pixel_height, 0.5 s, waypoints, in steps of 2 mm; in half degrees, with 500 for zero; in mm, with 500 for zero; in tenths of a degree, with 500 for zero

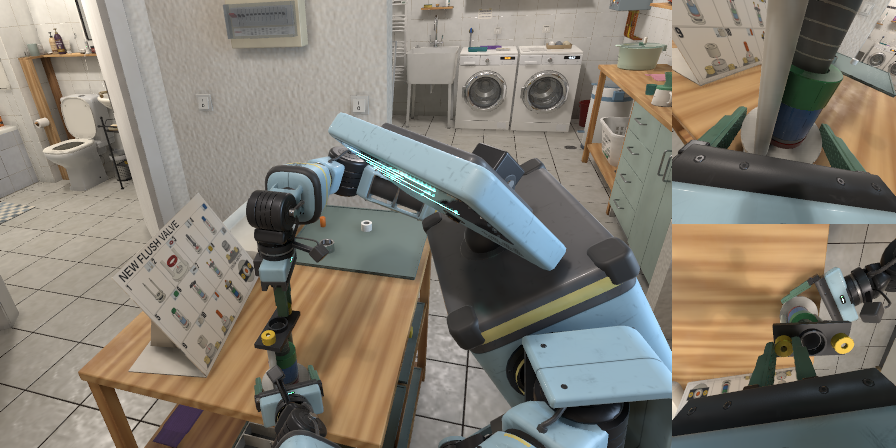R -133 548 707, 0 100 -1, -9 -1 -100, 23. L -145 711 672, -24 31 92, 97 -1 26, 99. Base. Camera 1553, -3 47 88, 100 6 0

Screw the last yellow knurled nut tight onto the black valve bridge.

R283305502500628498490 L285379419499500500489 B500500500
